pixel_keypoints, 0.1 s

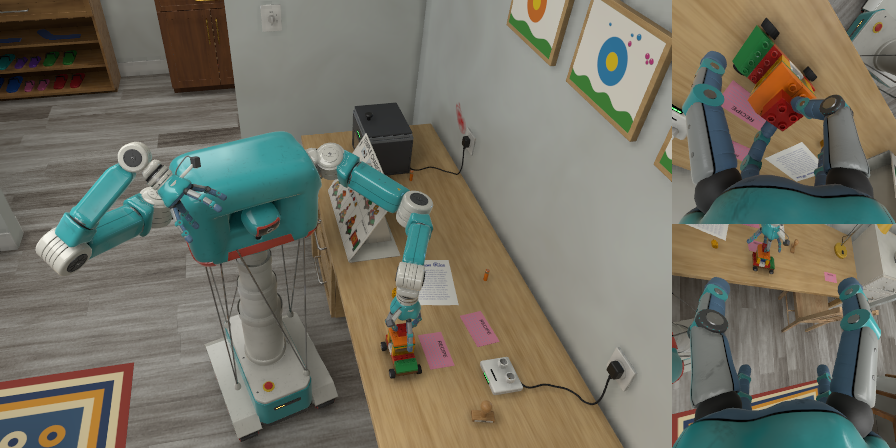R -316 -17 1338, 71 65 28, -43 71 -56, 126, tips 0 -73 123, 72 0 123, 0 72 123, -72 0 123. L 192 297 1584, -2 75 66, -98 11 -15, 24, tips 0 19 122, 75 0 122, 0 -19 122, -81 0 120. Base. Camera 1412, 1 -75 -67

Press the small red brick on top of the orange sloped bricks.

R331439500r500500500 L569611501560654501569651500t500470479i500500500m500542463r496500497 B500500500
